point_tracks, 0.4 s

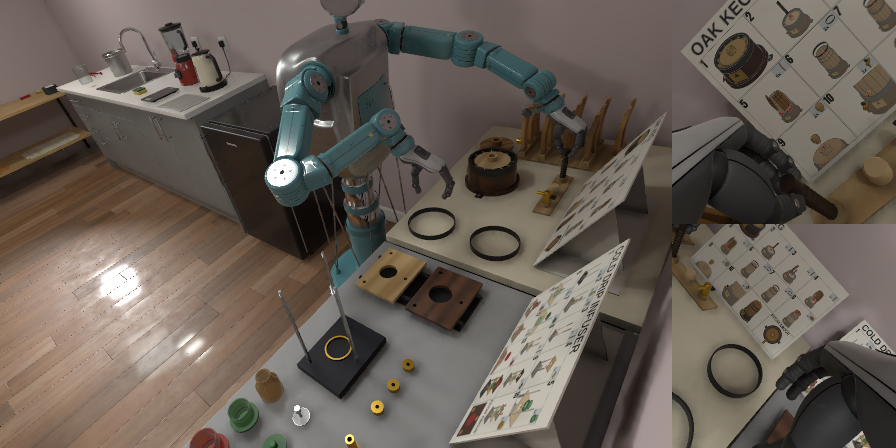R 256 -89 1052, 21 77 60, 85 17 -51, 59, tips 15 10 124, 24 84 125, 6 84 125. L 712 -224 1212, 20 78 60, -74 -28 61, 6, tips 15 -34 123, 25 -60 126, 6 -51 123. Base. Camera 1575, -21 -77 -60
0: (427.7, 150.1, 0.980)
1: (416.6, 188.0, 1.072)
2: (445.4, 191.6, 1.032)
3: (0.015, 0.010, 0.124)
4: (0.024, 0.084, 0.125)
5: (0.006, 0.084, 0.125)
10: (571.9, 113.8, 1.141)
11: (561.3, 149.7, 1.220)
12: (570.6, 151.1, 1.204)
13: (0.015, -0.034, 0.123)
14: (0.025, -0.060, 0.126)
15: (0.006, -0.051, 0.123)
base: (0.000, 0.000, 0.000)

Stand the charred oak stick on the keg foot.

0: (427.7, 150.1, 0.980)
1: (416.6, 188.0, 1.072)
2: (445.5, 191.6, 1.032)
3: (0.015, 0.009, 0.124)
4: (0.024, 0.085, 0.125)
10: (572.0, 103.5, 1.123)
11: (562.3, 140.9, 1.201)
12: (569.5, 141.8, 1.189)
13: (0.016, -0.047, 0.120)
14: (0.022, -0.049, 0.122)
15: (0.006, -0.050, 0.123)
